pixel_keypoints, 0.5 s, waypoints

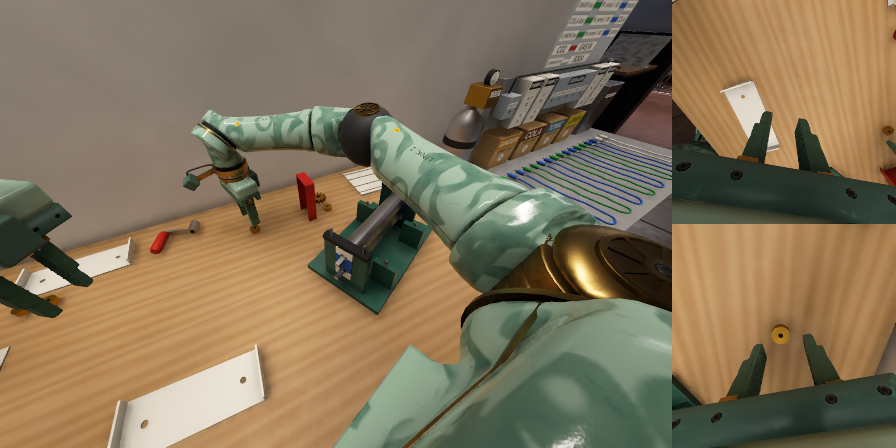R -225 -23 583, 1 71 71, -69 -51 52, 44. L -323 80 263, 0 72 69, 14 -68 72, 28. Base. Head -44 44. Camera 445, 0 -72 -69

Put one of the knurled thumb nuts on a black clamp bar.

R405450551424514544413496542 L119487500 B500500500 E500500
